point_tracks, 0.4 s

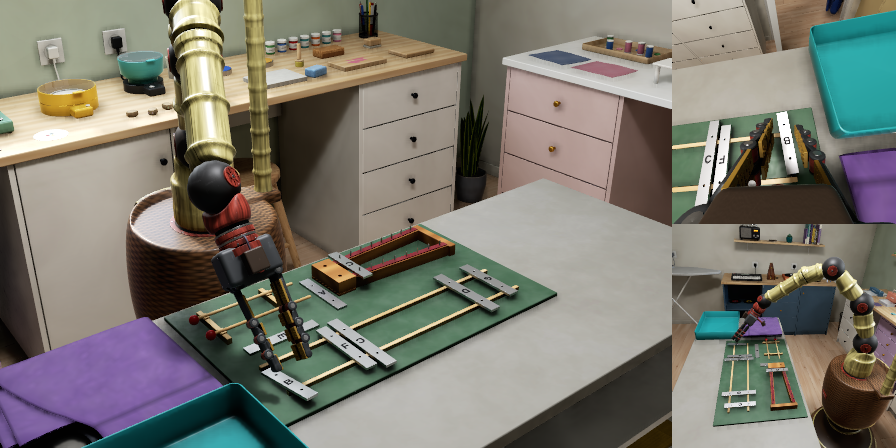R -76 196 1240, 41 91 -6, -83 34 -45, 34. Base. Camera 789, -1 -90 -44
0: (253.8, 279.3, 1.247)
1: (300.3, 344.3, 1.252)
2: (270.0, 358.8, 1.227)
base: (0.000, 0.000, 0.000)

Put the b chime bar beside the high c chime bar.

0: (257.4, 279.4, 1.239)
1: (301.6, 347.1, 1.238)
2: (268.6, 358.6, 1.246)
